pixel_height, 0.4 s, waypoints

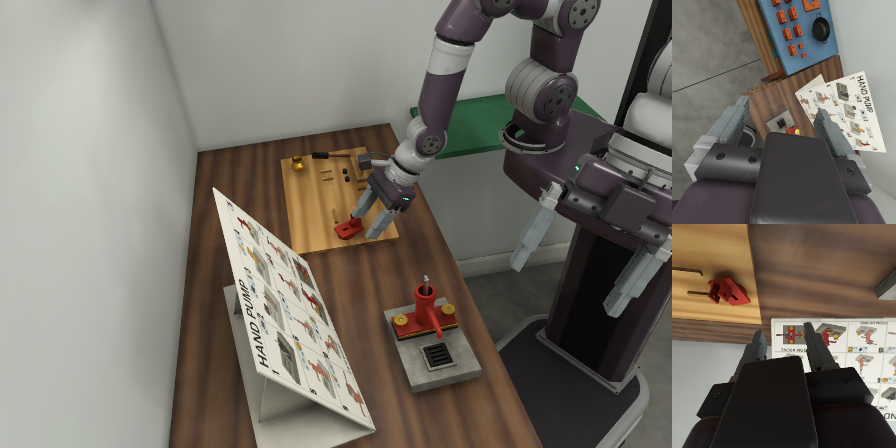R 7 699 802, -55 83 -11, 40 14 -91, 54. L 210 412 363, -43 86 -28, -86 -30 41, 94. Base. Camera 815, -5 66 75, 100 8 0

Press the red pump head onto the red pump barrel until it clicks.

R346205106515494449500 L565278402500500500500 B500500500
